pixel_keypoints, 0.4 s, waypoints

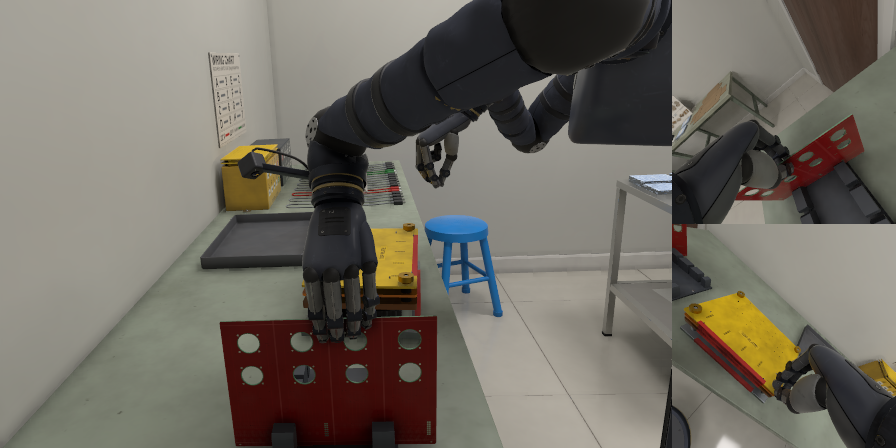R 202 -87 1080, 5 95 29, -100 6 -1, 0, tips 15 42 124, 24 50 125, 6 50 125, -10 41 60, -21 40 55. L -9 115 601, 5 95 30, 5 -31 95, 0, tips 15 -41 124, 20 -52 125, 4 -53 125, -13 -52 122, -28 -52 110. Base. Camera 448, -5 -96 -29

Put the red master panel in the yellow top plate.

R600343500t500502499i500499500m500499499r500500500l500500500 L483482493490631494489643494t506459473i499521488m501511493r501507497l501503499 B500500500
